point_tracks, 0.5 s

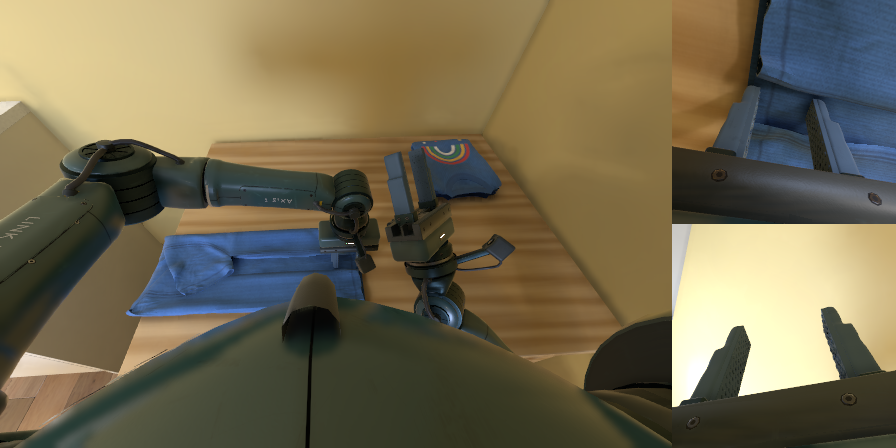R 93 -83 332, -27 -95 -14, 63 -28 72, 59. L 25 81 559, 1 61 79, -100 5 -3, 39. Base. Head -4 52. Camera 1268, 0 -62 -79
0: (425.5, 245.6, 0.349)
1: (391.6, 163.1, 0.303)
2: (417.8, 156.8, 0.360)
10: (348.0, 227.4, 0.464)
11: (332.7, 260.5, 0.558)
12: (359.4, 259.1, 0.560)
base: (0.000, 0.000, 0.000)
head: (-0.069, 0.907)

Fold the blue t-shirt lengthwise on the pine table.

10: (347.9, 229.4, 0.469)
11: (332.8, 261.9, 0.563)
12: (359.2, 260.5, 0.565)
head: (-0.070, 0.907)
